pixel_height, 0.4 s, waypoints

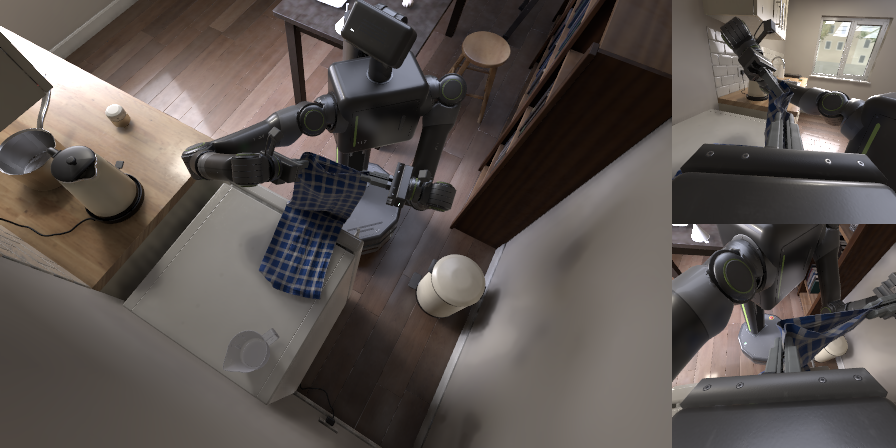R -81 822 543, 54 66 52, 80 -21 -56, 2. L 92 818 501, -95 -1 30, 30 -1 95, 3. Camera 1103, 1 92 40, 100 -1 0

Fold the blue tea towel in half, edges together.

R302167259500500500498 L364179264500500500497
